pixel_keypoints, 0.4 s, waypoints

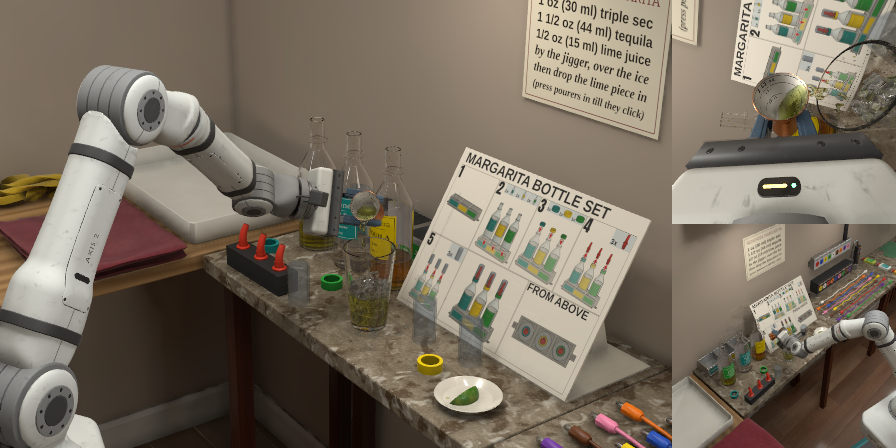R 65 -23 1833, 90 14 42, -10 99 -12, 31. Base. Camera 865, 0 -92 -38

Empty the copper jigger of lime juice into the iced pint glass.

R473474496537449492536487500
